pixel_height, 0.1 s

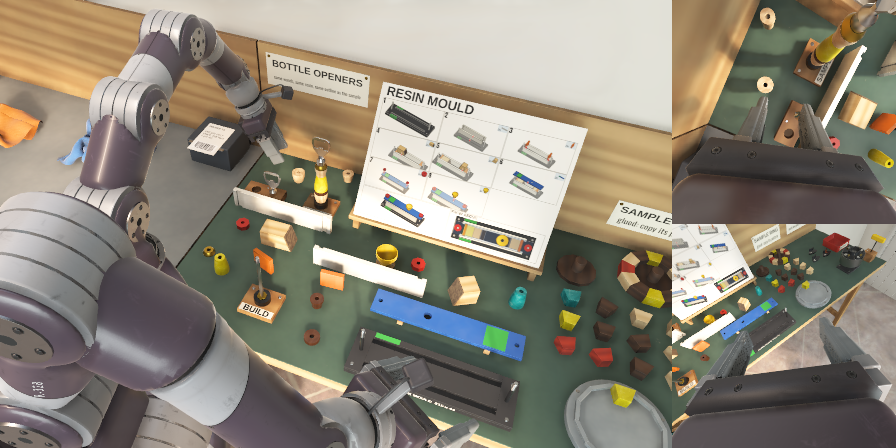R 133 623 294, 68 55 48, 60 -4 -80, 94. L -118 838 1017, 41 91 -5, -9 -2 -100, 45. Base. Camera 961, 2 73 68, 100 -2 0

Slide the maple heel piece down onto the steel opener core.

R433397338500500500500 L284155083501502496500 B500500500
